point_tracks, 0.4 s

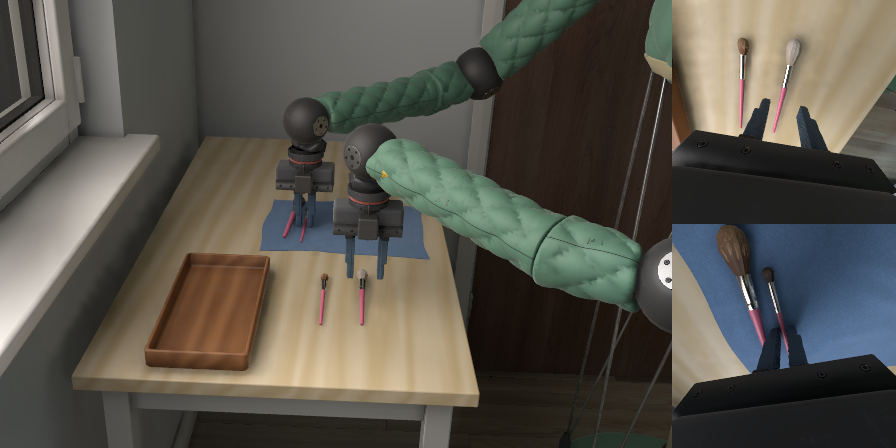R -63 -7 1569, -3 91 42, 100 5 -4, 12. L 49 77 1300, -3 91 42, 100 4 -2, 39. Base. Camera 677, 3 -91 -42
0: (304.7, 163.4, 1.518)
1: (296.0, 219.1, 1.569)
2: (311.6, 220.0, 1.568)
10: (367.8, 202.9, 1.249)
11: (382.0, 269.8, 1.299)
12: (346.7, 268.3, 1.300)
base: (0.000, 0.000, 0.000)

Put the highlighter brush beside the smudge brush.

0: (304.5, 138.3, 1.511)
1: (294.4, 195.0, 1.562)
2: (312.1, 196.0, 1.561)
10: (367.7, 202.8, 1.249)
11: (381.9, 269.6, 1.300)
12: (346.6, 268.1, 1.301)
